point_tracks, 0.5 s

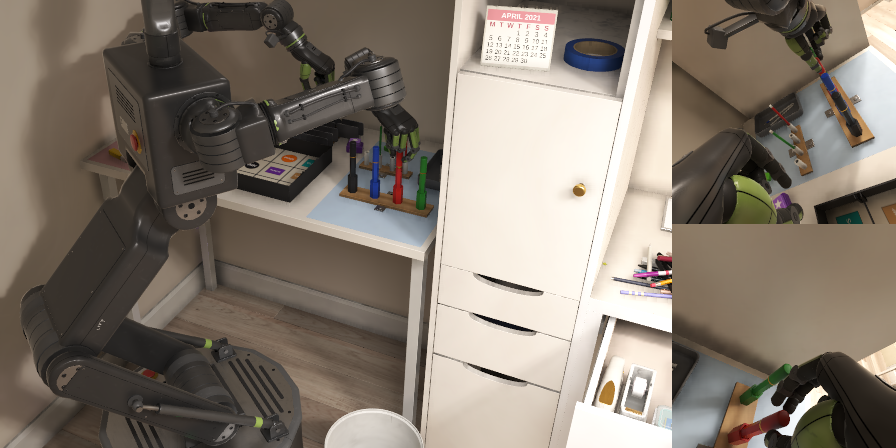R 149 -164 1829, 0 84 55, 78 34 -52, 22, tips 15 28 124, 24 65 125, 7 66 125, -10 41 64, -21 39 58. L -45 -316 1965, 0 84 54, -97 -14 22, 8, tips 15 -30 124, 15 -63 125, 7 -43 74, -9 -40 66, -21 -39 59. Base. Camera 1006, 0 -84 -55
0: (401.4, 105.2, 1.763)
1: (391.6, 149.9, 1.840)
2: (406.5, 155.3, 1.818)
3: (0.015, 0.028, 0.124)
4: (0.024, 0.065, 0.125)
5: (0.007, 0.066, 0.125)
6: (-0.010, 0.041, 0.064)
7: (-0.021, 0.039, 0.058)
10: (316.3, 50.7, 1.901)
11: (311.7, 96.2, 1.968)
12: (322.3, 97.3, 1.962)
13: (0.015, -0.030, 0.124)
14: (0.015, -0.063, 0.125)
15: (0.007, -0.043, 0.074)
16: (-0.009, -0.040, 0.066)
17: (-0.021, -0.039, 0.059)
base: (0.000, 0.000, 0.000)

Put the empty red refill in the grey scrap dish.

0: (400.9, 105.4, 1.764)
1: (398.3, 148.6, 1.847)
2: (399.1, 157.1, 1.812)
6: (-0.010, 0.041, 0.066)
7: (-0.020, 0.039, 0.059)
10: (316.3, 50.6, 1.901)
11: (311.7, 96.2, 1.968)
12: (322.2, 97.3, 1.962)
13: (0.015, -0.030, 0.125)
14: (0.015, -0.064, 0.125)
16: (-0.010, -0.040, 0.066)
